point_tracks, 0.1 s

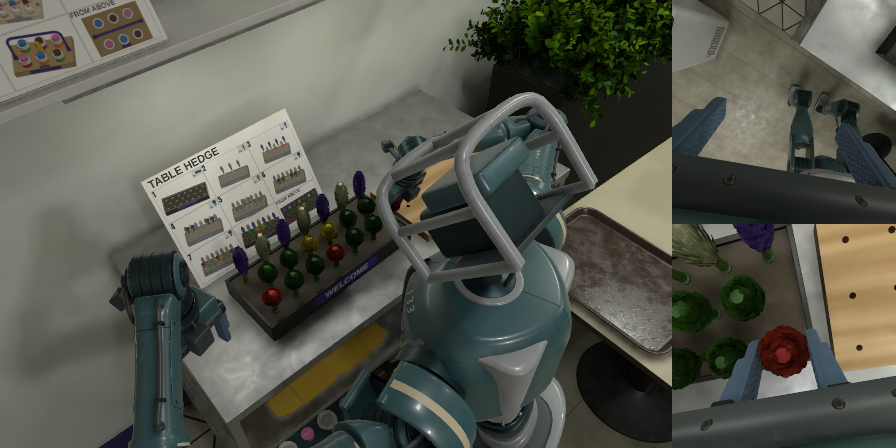R 137 -50 1324, -16 48 86, 75 -51 42, 42. L -210 212 815, 6 70 71, 53 -62 57, 110. Base. Camera 1897, -6 -70 -71
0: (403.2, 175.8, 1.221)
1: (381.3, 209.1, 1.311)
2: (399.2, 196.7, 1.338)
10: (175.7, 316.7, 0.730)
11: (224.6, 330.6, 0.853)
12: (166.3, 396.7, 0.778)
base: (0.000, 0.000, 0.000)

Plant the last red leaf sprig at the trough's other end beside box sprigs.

0: (403.0, 177.0, 1.223)
1: (382.4, 209.3, 1.315)
2: (397.4, 198.8, 1.337)
10: (176.0, 316.7, 0.730)
11: (224.9, 330.5, 0.853)
12: (166.6, 396.6, 0.778)
